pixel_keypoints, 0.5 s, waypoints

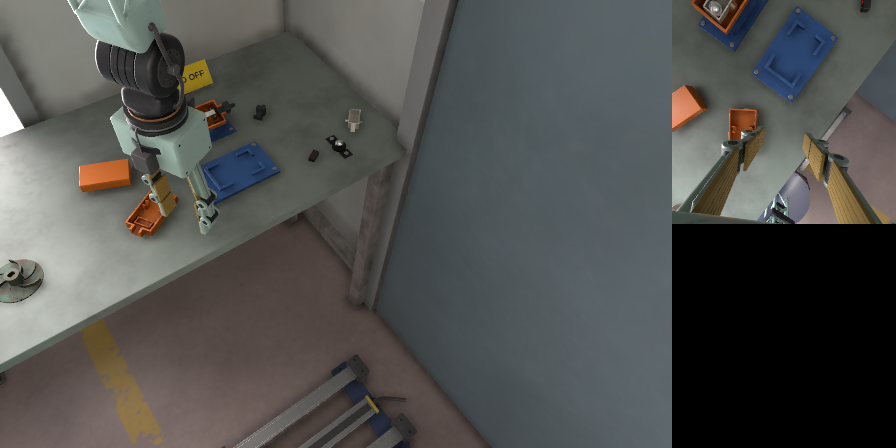R -280 -23 962, -6 58 81, 90 38 -21, 76. Camera 835, 6 -58 -81

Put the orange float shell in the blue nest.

R298393515294447511337470516
